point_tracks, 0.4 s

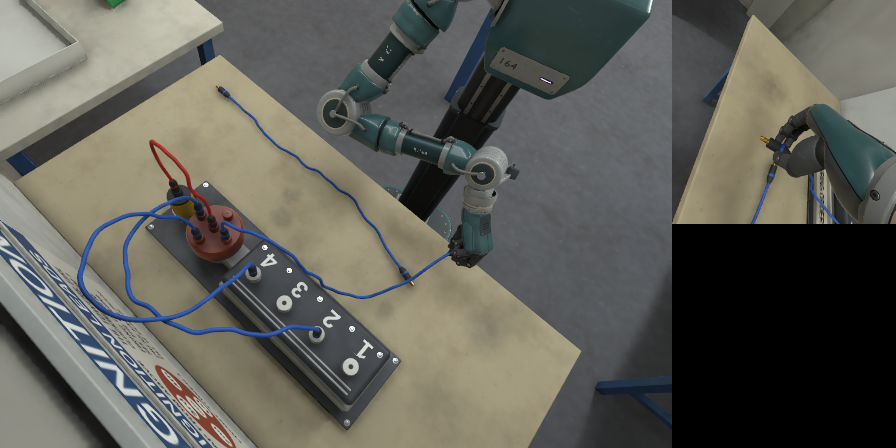R 275 60 908, -38 42 82, 44 87 -24, 11, tips 15 35 124, 23 61 125, 5 61 125, -10 42 56, -22 42 51. Base. Camera 930, 12 -42 -90
0: (491.8, 227.8, 0.809)
1: (451.5, 243.5, 0.912)
2: (458.4, 255.2, 0.905)
3: (0.015, 0.035, 0.124)
4: (0.023, 0.061, 0.125)
5: (0.005, 0.061, 0.125)
6: (-0.010, 0.042, 0.056)
7: (-0.022, 0.042, 0.051)
base: (0.000, 0.000, 0.000)

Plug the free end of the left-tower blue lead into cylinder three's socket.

0: (467.9, 231.7, 0.776)
1: (417.0, 252.2, 0.849)
2: (421.9, 260.3, 0.847)
3: (0.018, 0.062, 0.112)
4: (0.021, 0.048, 0.120)
5: (0.006, 0.048, 0.119)
